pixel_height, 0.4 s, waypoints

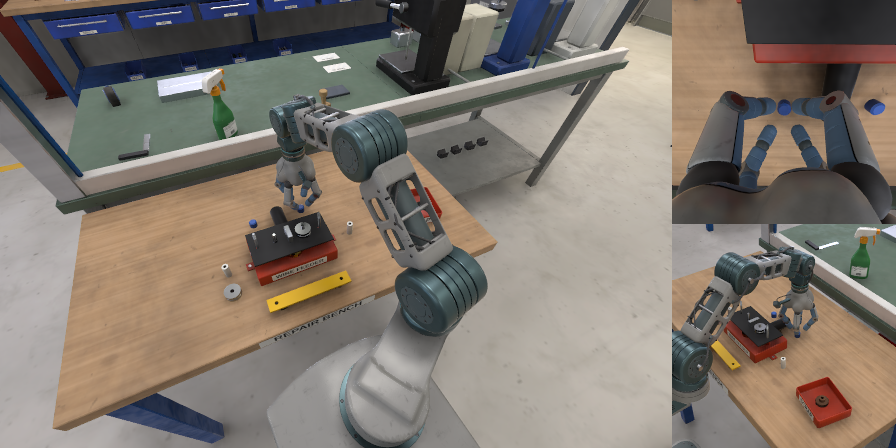R -109 636 636, 0 100 0, -93 0 36, 37, tips 0 -28 158, 28 0 157, 0 28 157, -28 0 157. Base. Camera 688, 0 76 65, 100 0 0

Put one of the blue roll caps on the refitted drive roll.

R299205022500500500501t500500500i500500500m500501500r500500500 B500500500
